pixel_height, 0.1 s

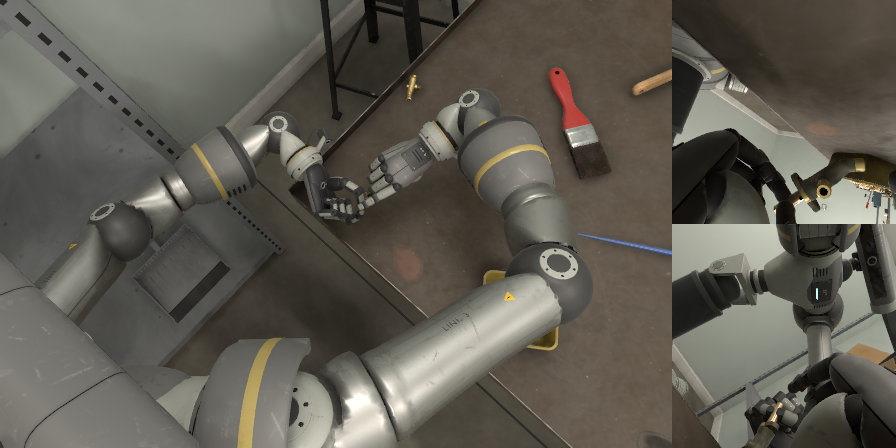R -70 789 302, -66 74 -15, -53 -60 -60, 60, tips 12 -10 103, 13 89 104, 5 36 63, -8 34 56, -18 33 50. L -92 785 279, 90 -22 -38, 18 -60 78, 0, tips 14 -33 90, 16 -44 91, 5 -37 53, -8 -36 47, -19 -35 43. Camera 875, -17 94 30, 98 18 0

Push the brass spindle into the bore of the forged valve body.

R375196082501501499499t500500500i500500500m500500500r500500500l500500500 L365206090500500500501t505483489i504517487m500500500r500500500l500500500
